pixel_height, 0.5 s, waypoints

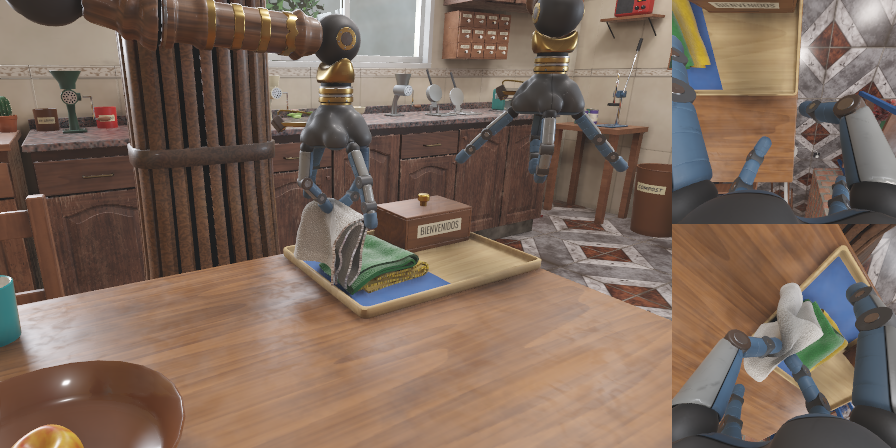R 0 226 828, 0 100 0, 87 0 49, 11, tips 0 -17 175, 115 0 177, 0 13 174, -115 0 177. L 395 176 900, 0 100 -1, 27 1 96, 65, tips 0 43 179, 146 0 157, 0 -42 179, -144 0 159. Base. Camera 389, 0 30 95, 100 0 0

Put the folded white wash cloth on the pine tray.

R345206162500500500489t500505497i501500500m500493496r499500500 L536169213500500500499t500500500i500500500m500500500r498500498 B500500500
